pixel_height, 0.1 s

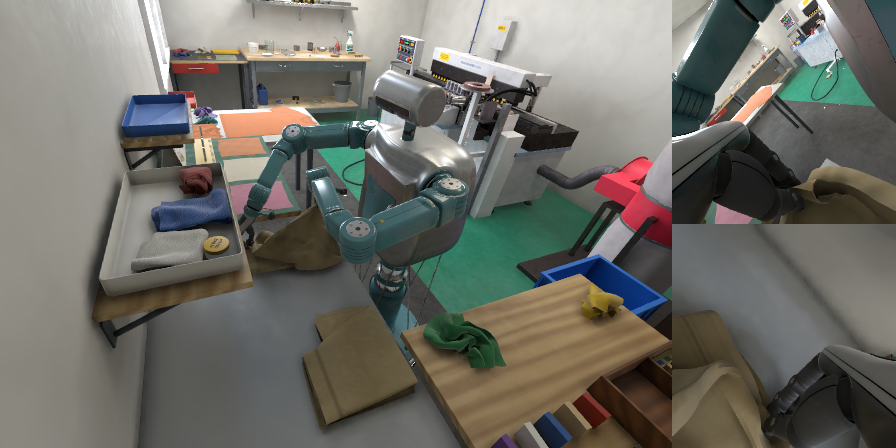R -289 840 959, 13 99 8, -84 15 -53, 0, tips 15 36 125, 21 49 125, 3 46 124. L -16 653 1013, -1 99 17, 8 17 -98, 0, tips 15 -36 126, 21 -48 125, 5 -48 126. Base. Camera 860, 4 59 80, 100 -7 0

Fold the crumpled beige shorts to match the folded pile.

R246244019500500500500t504534484i497479489m502493495 L319199194500495500500t505463482i497522488m500513492 B500500500
